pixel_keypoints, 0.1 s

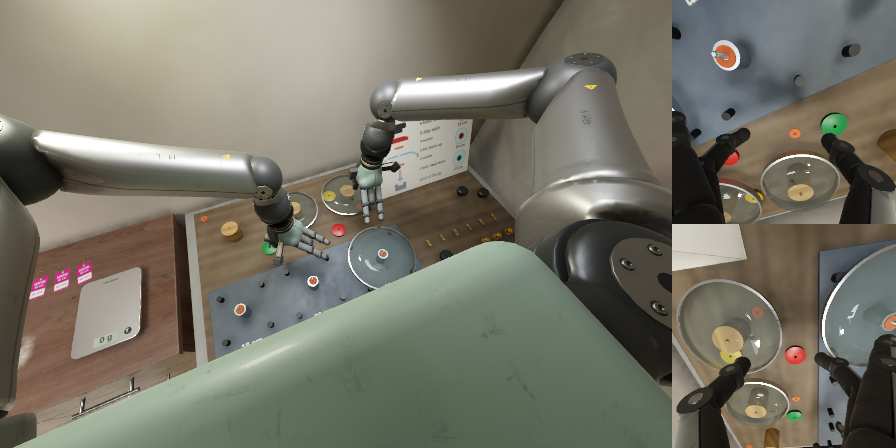R 82 -88 729, -8 53 84, 33 82 -48, 74, tips 0 -48 145, 23 100 132, 0 43 147, -23 100 131. L -131 68 673, 1 47 88, -99 -12 7, 82, tips 0 53 145, 23 -103 129, 0 -47 147, -23 -103 129. Base. Camera 732, 0 -51 -86

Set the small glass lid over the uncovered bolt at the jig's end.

R516415517506437517517473512t500502500i500504496m500501500r500502498 L439490527436510533462527515t500500501i500501501m500507500r500500500 B500500500
